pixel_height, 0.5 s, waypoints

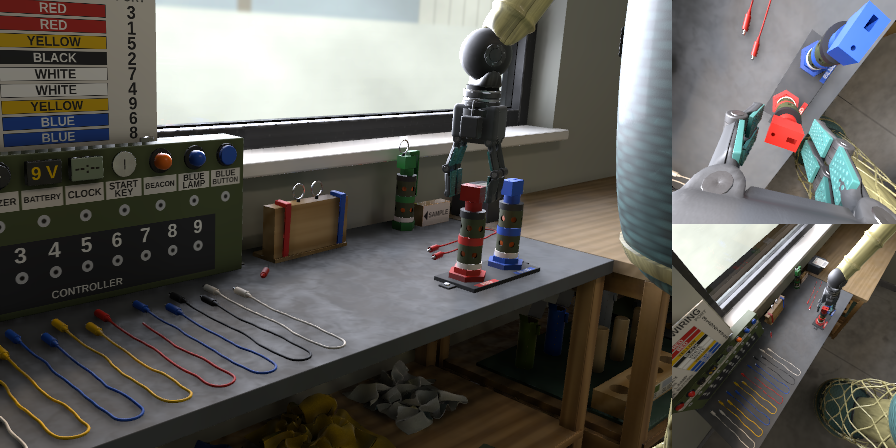R 252 253 1297, 0 100 0, 86 0 -51, 61. Base. Camera 423, 1 24 97, 100 -5 0

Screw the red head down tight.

R473188169500389501500 B500500500
